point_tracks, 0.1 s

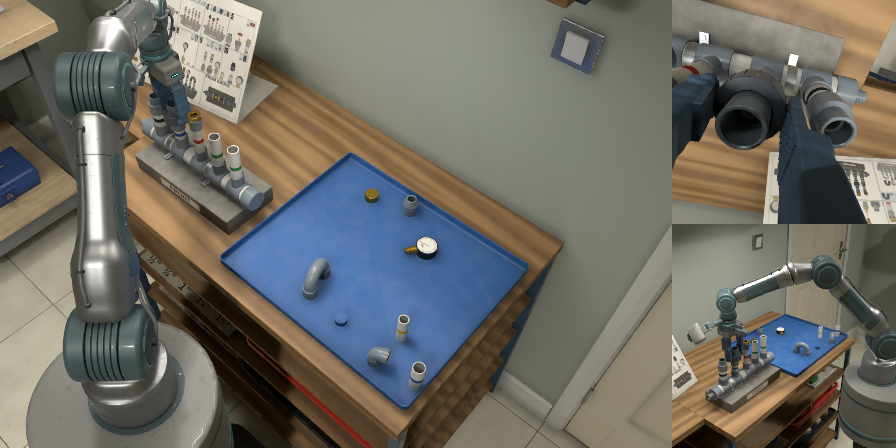R -385 -268 1516, -1 63 77, -71 -55 44, 55. Base. Camera 1209, 1 -63 -78
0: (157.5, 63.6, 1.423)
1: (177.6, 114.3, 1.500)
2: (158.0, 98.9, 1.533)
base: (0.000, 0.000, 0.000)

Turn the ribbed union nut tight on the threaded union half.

0: (159.7, 62.8, 1.426)
1: (176.6, 114.8, 1.499)
2: (163.7, 96.8, 1.539)
